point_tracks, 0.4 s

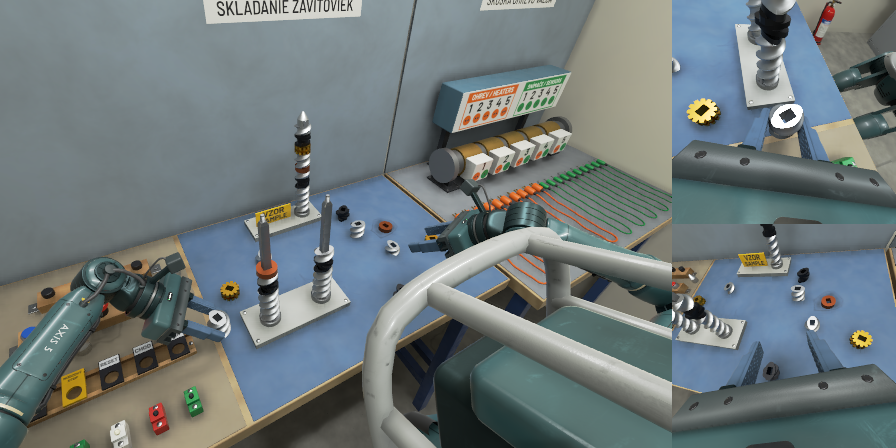R 187 31 768, -64 15 75, 63 -47 62, 62. L -219 186 668, 71 46 53, 15 63 -76, 39. Base. Camera 651, 7 -76 -64
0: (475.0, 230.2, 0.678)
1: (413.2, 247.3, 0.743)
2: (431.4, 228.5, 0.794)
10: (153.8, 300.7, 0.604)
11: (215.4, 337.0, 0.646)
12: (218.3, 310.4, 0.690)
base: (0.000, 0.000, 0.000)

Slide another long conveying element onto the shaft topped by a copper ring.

0: (475.1, 230.2, 0.677)
1: (413.2, 247.3, 0.742)
2: (431.5, 228.5, 0.793)
10: (157.5, 291.3, 0.549)
11: (228.0, 315.3, 0.615)
12: (221.9, 294.5, 0.648)
